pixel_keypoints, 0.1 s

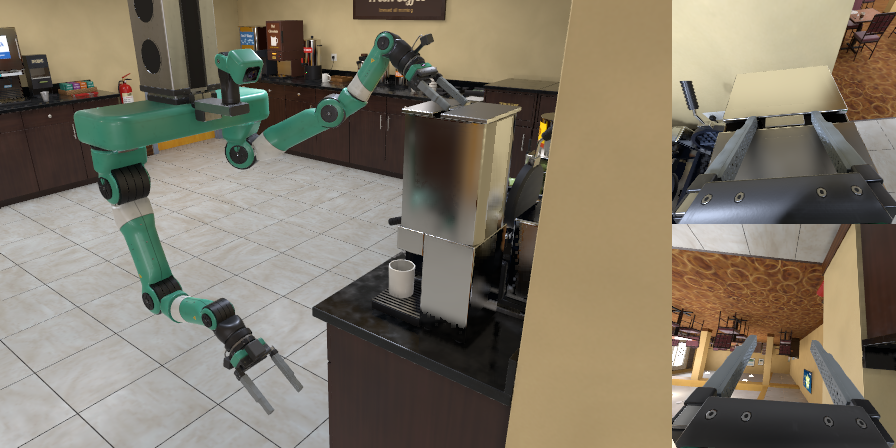R -116 381 1152, 65 70 -29, 64 -31 71, 80. L 299 -306 1322, 65 70 -29, -64 31 -71, 80. Base. Camera 862, -1 -92 -39

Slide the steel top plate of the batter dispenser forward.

R414693500 L579275506601324508620315507 B500500500
